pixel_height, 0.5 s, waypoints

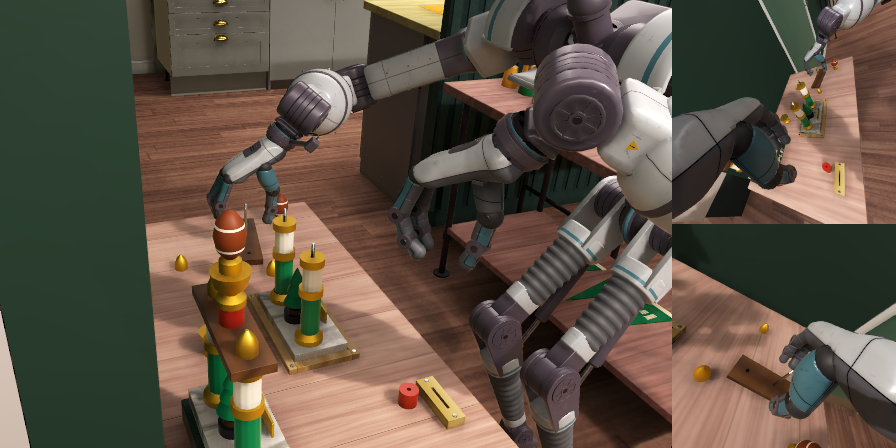R -148 636 1215, 0 100 0, -98 0 -22, 64, tips 21 16 153, 33 100 155, 9 100 155. L 158 403 713, 0 100 0, 86 0 -51, 39, tips 22 -28 153, 33 -87 154, 9 -88 154. Base. Camera 698, 3 47 88, 100 -6 0

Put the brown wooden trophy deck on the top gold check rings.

R246235019500500504501t500500500i500500500m500499500 L444248295500500500499t500500500i500500500m500500500 B500500500
